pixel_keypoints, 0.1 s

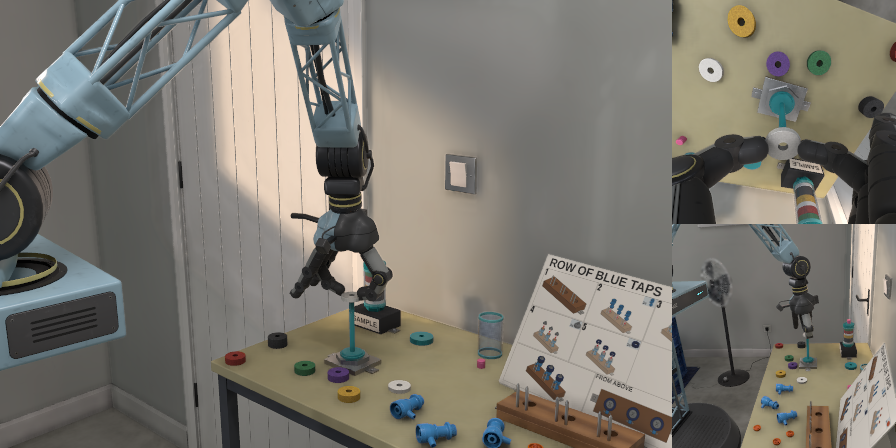R 28 134 1531, 6 93 37, -85 -14 50, 29, tips 0 -28 158, 30 105 172, 0 24 160, -30 105 172. Camera 1387, -2 -97 -25

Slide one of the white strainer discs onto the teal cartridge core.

R510532503522620505506615500t500502499i500506496m500495498r500507495
